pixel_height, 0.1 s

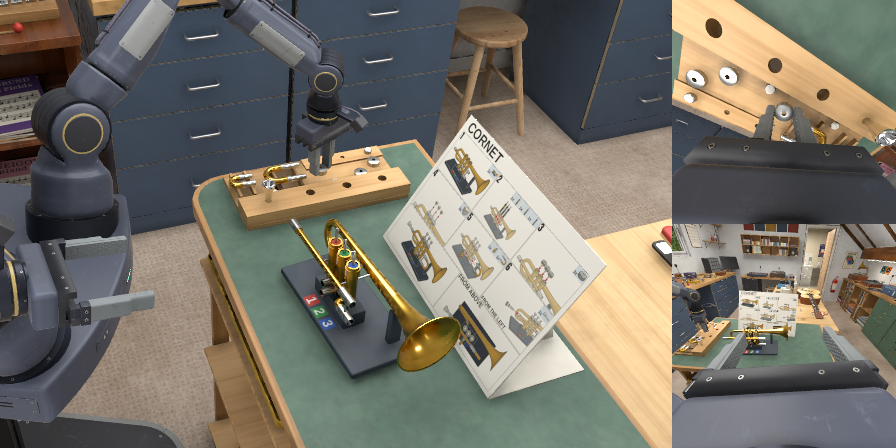R -196 731 736, 90 15 42, 44 -13 -89, 110. L 43 1067 1412, 1 100 1, -68 1 -73, 27. Base. Camera 1130, 5 65 75, 100 -7 0

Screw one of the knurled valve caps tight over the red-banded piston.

R128271399500500500500 L323151113503491488490 B500500500
